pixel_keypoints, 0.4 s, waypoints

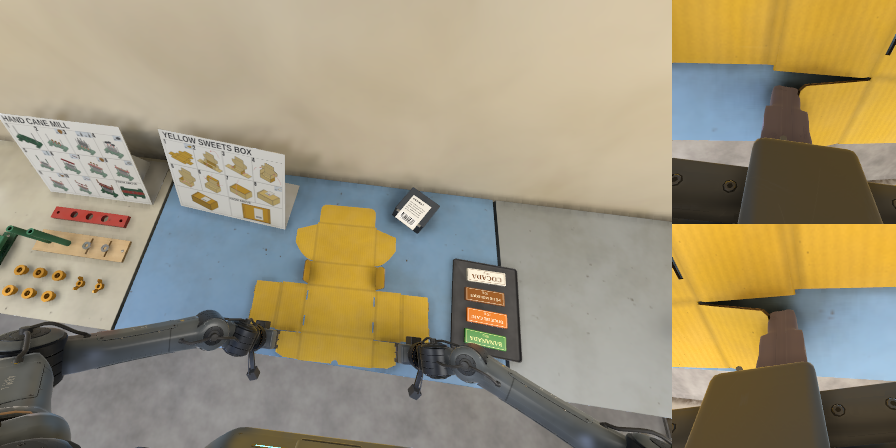R 196 397 837, -22 33 92, 97 17 17, 0. L -194 361 851, 22 38 90, 97 1 -24, 0. Base. Camera 944, 0 -36 -93

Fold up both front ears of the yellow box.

R581695467551687461557688466 L419669468448670460442669464
